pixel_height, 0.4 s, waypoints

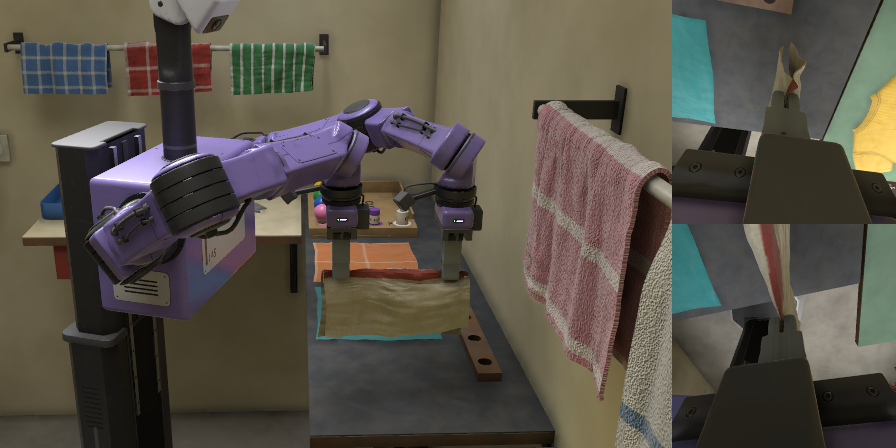R 13 517 1191, 1 100 0, 2 0 -100, 2. L 199 518 1195, 0 100 0, 2 0 -100, 2. Base. Camera 735, 0 34 94, 100 -1 0

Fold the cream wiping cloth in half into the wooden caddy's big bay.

R340269219500500500499 L449270217500500500498 B500500510
